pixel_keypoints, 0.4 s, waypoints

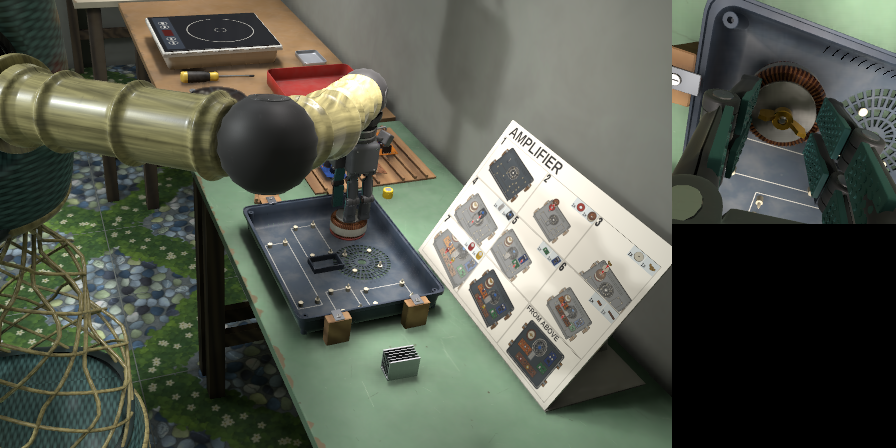R 28 -38 1424, -9 82 56, 39 55 -74, 46. Base. Camera 822, 8 -83 -55

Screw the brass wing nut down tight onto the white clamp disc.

R520387501508466486520472515 B500500500
